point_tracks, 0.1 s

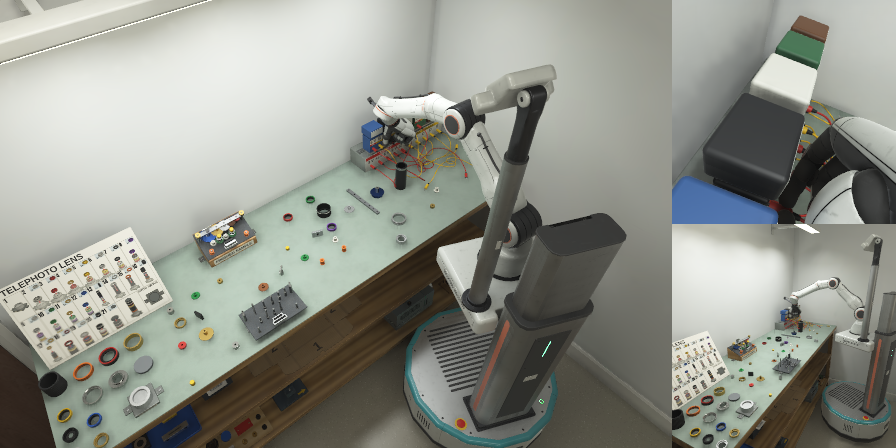R 245 -353 1963, -20 56 80, 84 -32 43, 0, tips 23 55 154, 26 80 156, 9 64 90, -14 61 80, -31 59 73. Base. Camera 2110, -7 -69 -72
0: (398.7, 123.1, 1.866)
1: (388.5, 143.8, 1.959)
2: (392.1, 142.7, 1.967)
3: (0.023, 0.055, 0.154)
4: (0.026, 0.080, 0.156)
5: (0.009, 0.064, 0.090)
6: (-0.014, 0.061, 0.080)
7: (-0.031, 0.059, 0.073)
base: (0.000, 0.000, 0.000)

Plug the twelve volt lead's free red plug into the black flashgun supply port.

0: (397.9, 122.4, 1.869)
1: (387.7, 143.1, 1.961)
2: (391.3, 142.0, 1.970)
3: (0.028, 0.077, 0.142)
4: (0.031, 0.059, 0.143)
5: (0.009, 0.064, 0.089)
6: (-0.014, 0.061, 0.079)
7: (-0.030, 0.059, 0.073)
